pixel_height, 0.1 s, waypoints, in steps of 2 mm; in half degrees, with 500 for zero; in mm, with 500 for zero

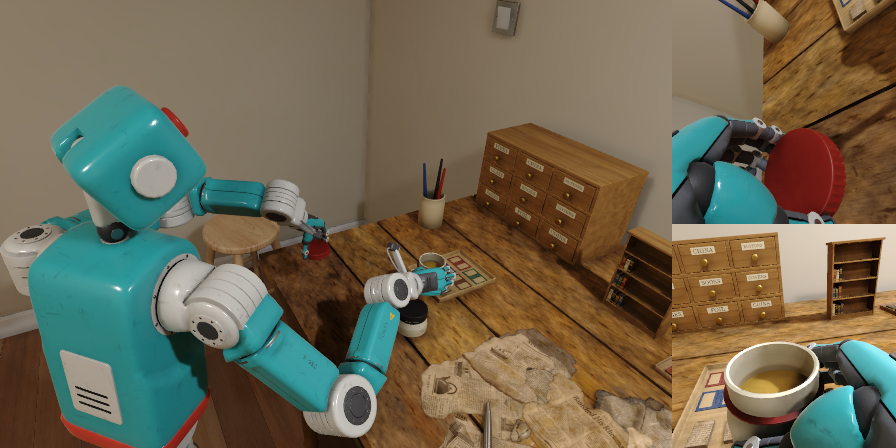R 181 562 708, 14 49 86, 99 -13 -9, 52, tips 10 1 82, 13 63 83, 3 64 83, -8 63 80, -18 59 71. L -46 533 744, 0 100 0, -56 0 -83, 50, tips 9 -2 82, 14 -62 83, 3 -62 83, -8 -57 80, -18 -59 72. Camera 1403, 0 54 84, 100 1 0

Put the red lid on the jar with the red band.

R414267420500504500486t502525498i500487500m500493500r500496500l500500500 L309239438500482499486t502477497i500512501m501508499r500502500
